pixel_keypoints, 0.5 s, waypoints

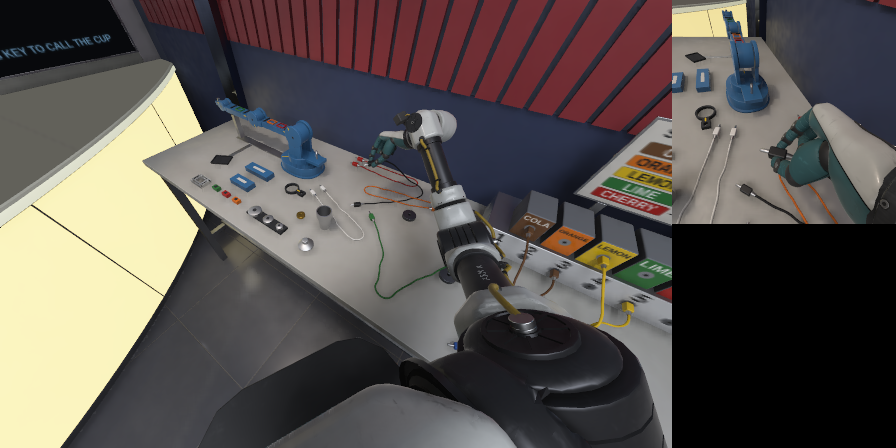R 123 -208 744, -49 62 61, -27 -77 58, 3, tips 16 33 124, 17 57 125, 7 45 63, -10 43 56, -22 42 51. Base. Head -25 48. Camera 600, 1 -64 -76

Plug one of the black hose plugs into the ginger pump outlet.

R586296331559359374558355366t502513496i502486495m500500499r499501500l500500500 B500500500
